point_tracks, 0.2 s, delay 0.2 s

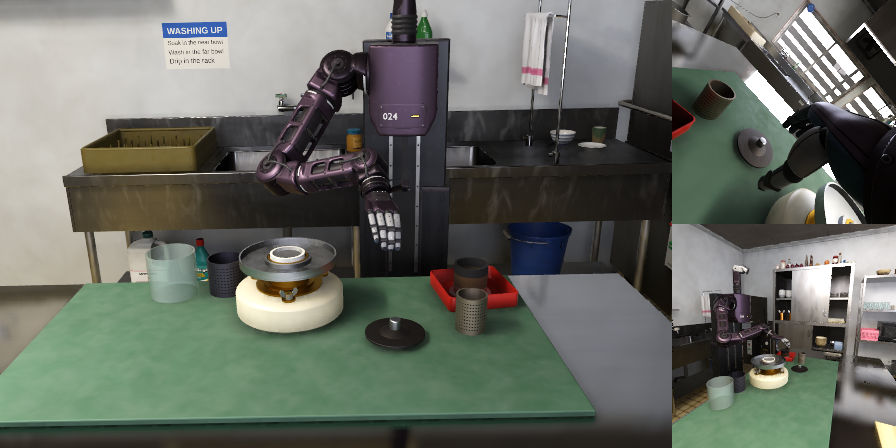R 110 43 1256, 4 100 -3, 16 -4 -99, 73, tips 12 -3 104, 17 82 105, 3 82 106, -10 82 103, -23 81 89. Base. Camera 601, -2 -95 -32
0: (386.4, 185.7, 1.260)
1: (383.2, 244.3, 1.302)
2: (394.5, 244.2, 1.211)
3: (0.012, -0.003, 0.104)
4: (0.017, 0.082, 0.105)
5: (0.003, 0.082, 0.106)
6: (-0.010, 0.082, 0.103)
7: (-0.023, 0.081, 0.089)
base: (0.000, 0.000, 0.000)

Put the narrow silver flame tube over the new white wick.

0: (433.3, 197.8, 1.193)
1: (424.3, 253.6, 1.257)
2: (444.7, 263.1, 1.169)
3: (0.013, -0.003, 0.104)
6: (-0.010, 0.083, 0.102)
7: (-0.024, 0.083, 0.089)
